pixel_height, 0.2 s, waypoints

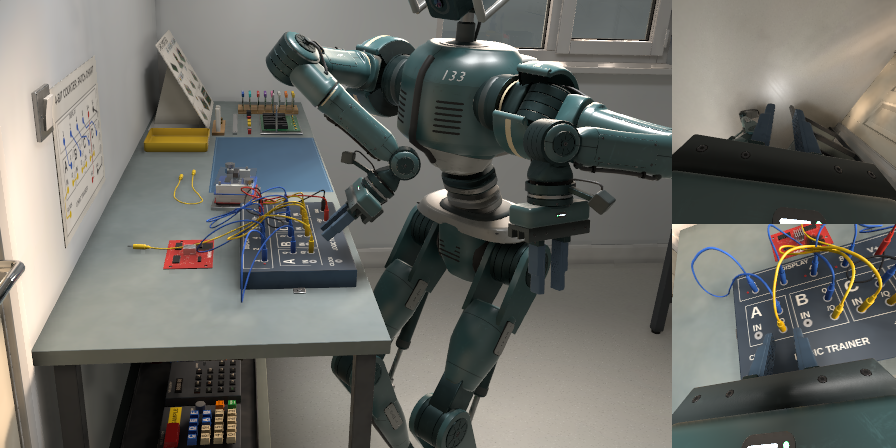R 4 541 1355, -71 70 -5, -8 -1 100, 26. L 328 448 944, 8 99 -15, -91 1 -41, 26. Base. Camera 628, 1 36 93, 100 -4 0

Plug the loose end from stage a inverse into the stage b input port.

R329211124499522489500 L547282180 B500500500
